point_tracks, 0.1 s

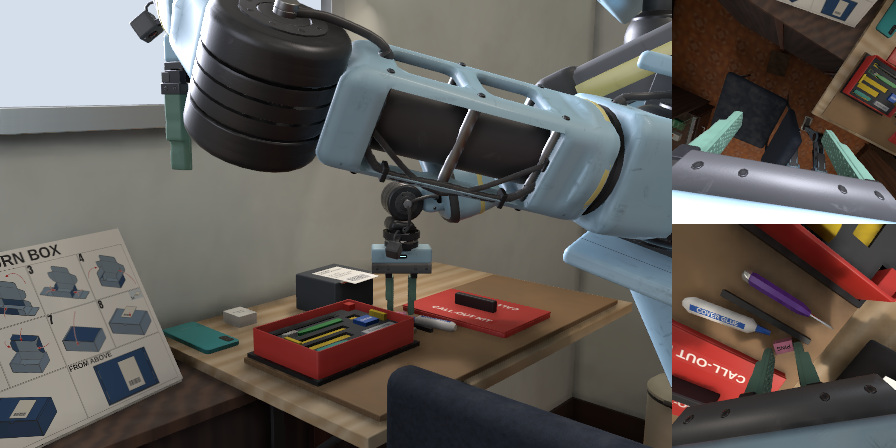R 124 161 1337, 1 98 19, -100 0 3, 28. L -122 -75 740, 0 98 19, 51 -16 84, 110. Base. Camera 438, -1 -98 -19
0: (400.3, 245.6, 1.315)
1: (412.0, 306.7, 1.337)
2: (387.1, 306.7, 1.338)
10: (216.7, 35.6, 0.717)
11: (257.6, 148.1, 0.794)
12: (177.1, 157.2, 0.685)
base: (0.000, 0.000, 0.000)

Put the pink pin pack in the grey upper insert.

0: (400.3, 246.7, 1.315)
1: (412.0, 307.7, 1.337)
2: (387.1, 307.7, 1.338)
10: (216.7, 35.5, 0.717)
11: (257.6, 148.0, 0.794)
12: (177.1, 157.2, 0.685)
